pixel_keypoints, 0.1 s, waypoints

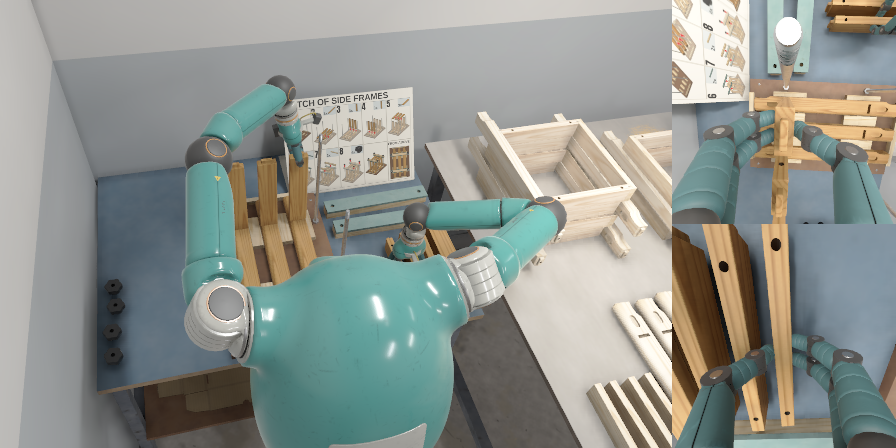R 187 133 1625, -7 64 76, -96 16 -22, 13, tips 0 -16 145, 12 14 146, -12 14 146. L -100 -174 1544, 13 58 80, 25 77 -59, 13, tips 0 16 144, 12 -14 146, -12 -14 146. Base. Camera 1360, 7 -65 -76

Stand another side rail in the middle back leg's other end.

R573529500569568499562569501t500522490i500483493m500483493 L452351498462403500460395496t500480490i500517492m500518493 B500500500
